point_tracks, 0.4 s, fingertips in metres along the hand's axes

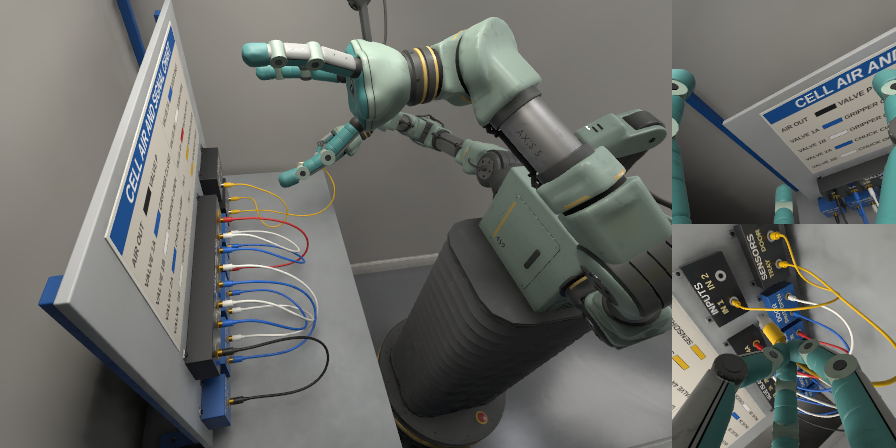R -59 -188 1031, -83 55 11, 56 83 2, 0, tips 0 -1 146, 5 6 148, -5 6 149. L -69 -129 376, -97 22 -7, -21 -73 65, 142, tips 0 82 147, 71 -41 147, -71 -41 147. Base. Camera 1732, 8 -67 -74
0: (348.5, 137.3, 1.017)
1: (313.3, 157.6, 1.030)
2: (317.0, 163.2, 1.031)
3 thumb: (0.000, -0.001, 0.146)
4 index: (0.005, 0.006, 0.148)
5 middle: (-0.005, 0.006, 0.149)
10: (377.5, 83.6, 0.384)
11: (265.7, 71.4, 0.428)
12: (279.4, 148.5, 0.323)
13 thumb: (0.000, 0.082, 0.147)
14 index: (0.071, -0.041, 0.147)
15 middle: (-0.071, -0.041, 0.147)
base: (0.000, 0.000, 0.000)

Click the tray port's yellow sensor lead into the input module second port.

0: (327.2, 133.9, 0.997)
1: (284.4, 143.7, 0.998)
2: (301.0, 168.3, 1.028)
3 thumb: (0.000, 0.034, 0.115)
4 index: (-0.038, -0.022, 0.095)
5 middle: (0.039, -0.022, 0.094)
10: (377.6, 83.8, 0.384)
11: (265.8, 71.5, 0.428)
12: (279.5, 148.6, 0.323)
